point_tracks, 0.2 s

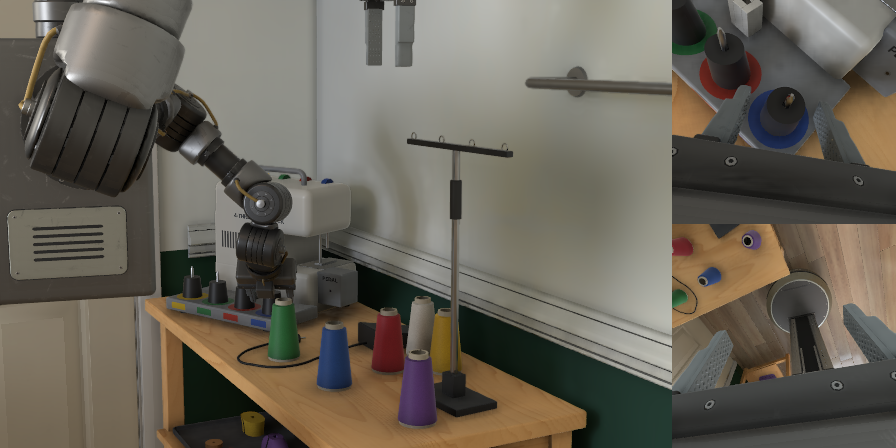R 68 -217 1293, 0 99 17, 27 16 -95, 110. L -128 143 1990, 5 51 86, 100 2 -6, 63. Base. Camera 544, 0 -99 -17
0: (388.2, -39.7, 1.273)
1: (372.0, 55.6, 1.355)
2: (404.0, 55.9, 1.231)
10: (264.4, 266.6, 1.887)
11: (291.7, 295.2, 1.988)
12: (250.1, 294.3, 1.993)
base: (0.000, 0.000, 0.000)

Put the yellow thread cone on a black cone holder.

0: (388.2, -39.7, 1.272)
1: (372.1, 55.5, 1.354)
2: (404.1, 55.9, 1.231)
10: (264.2, 257.8, 1.884)
11: (291.7, 286.9, 1.985)
12: (250.1, 286.2, 1.990)
